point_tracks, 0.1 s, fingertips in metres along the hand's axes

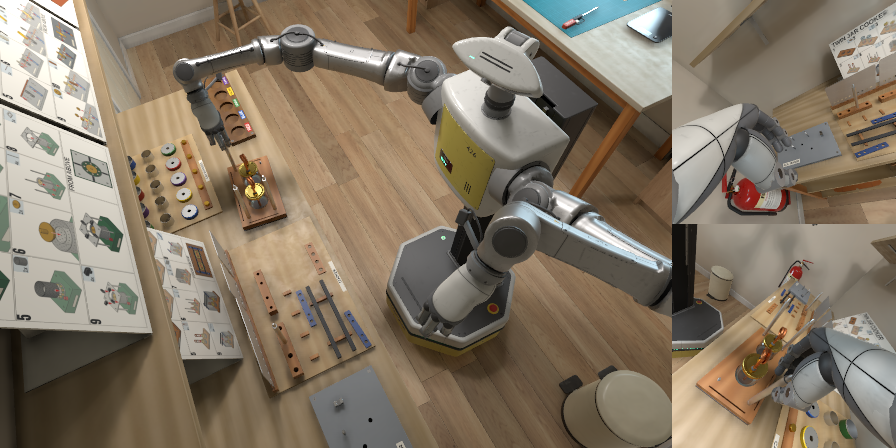R -368 -270 1405, 9 52 85, 42 76 -50, 18, tips 16 33 135, 25 67 136, 7 67 135, -11 43 71. L 198 175 820, 8 51 85, 76 -58 28, 35, tips 14 -25 134, 26 -77 136, 7 -77 135, -11 -43 71. Base. Camera 2061, -8 -51 -85
0: (210.2, 113.4, 1.303)
1: (220.8, 136.6, 1.415)
2: (224.0, 144.2, 1.396)
3 thumb: (0.016, 0.033, 0.135)
4 index: (0.025, 0.067, 0.136)
5 middle: (0.007, 0.067, 0.135)
6 ring: (-0.011, 0.043, 0.071)
10: (447.7, 290.6, 0.717)
11: (448.6, 305.2, 0.828)
12: (428.5, 324.0, 0.812)
13 thumb: (0.014, -0.025, 0.134)
14 index: (0.026, -0.077, 0.136)
15 middle: (0.007, -0.077, 0.135)
16 ring: (-0.011, -0.043, 0.071)
base: (0.000, 0.000, 0.000)

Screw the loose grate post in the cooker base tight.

0: (209.6, 113.9, 1.304)
1: (220.3, 137.0, 1.415)
2: (223.5, 144.5, 1.397)
10: (447.3, 291.2, 0.717)
11: (448.2, 305.7, 0.828)
12: (428.2, 324.3, 0.812)
14 index: (0.026, -0.076, 0.136)
